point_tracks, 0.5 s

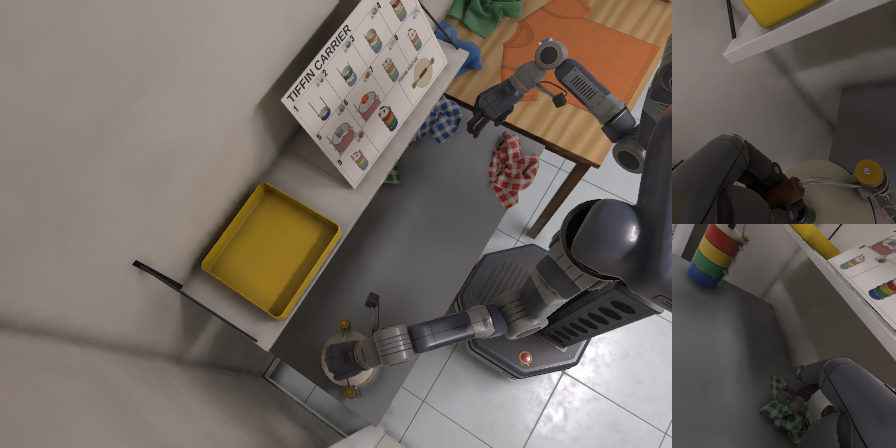R 403 -259 1348, -6 42 91, -90 37 -24, 59, tips 15 10 124, 24 84 125, 7 84 125, -10 40 66, -21 40 60. L 24 309 1173, 13 34 93, 98 -17 -7, 0, tips 16 -46 122, 24 -50 125, 5 -38 117, -10 -43 56, -22 -42 51. Base. Camera 1484, -13 -34 -93
0: (501.4, 97.5, 1.239)
1: (497.3, 121.6, 1.357)
2: (473.0, 131.3, 1.338)
3: (0.015, 0.010, 0.124)
4: (0.024, 0.084, 0.125)
5: (0.007, 0.084, 0.125)
6: (-0.010, 0.040, 0.066)
7: (-0.021, 0.040, 0.060)
10: (339.2, 350.0, 1.061)
11: (349.5, 354.5, 1.172)
12: (341.1, 355.8, 1.174)
13: (0.016, -0.046, 0.122)
14: (0.024, -0.050, 0.125)
15: (0.005, -0.038, 0.117)
16: (-0.010, -0.043, 0.056)
17: (-0.022, -0.042, 0.051)
base: (0.000, 0.000, 0.000)

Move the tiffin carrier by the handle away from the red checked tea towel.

0: (501.8, 97.3, 1.239)
1: (497.6, 121.4, 1.357)
2: (473.3, 131.1, 1.338)
4: (0.024, 0.083, 0.125)
5: (0.007, 0.083, 0.125)
6: (-0.010, 0.040, 0.065)
10: (339.7, 349.9, 1.059)
11: (350.0, 354.5, 1.170)
12: (341.5, 355.8, 1.172)
13: (0.016, -0.070, 0.109)
14: (0.016, -0.026, 0.111)
15: (0.004, -0.029, 0.110)
16: (-0.011, -0.043, 0.056)
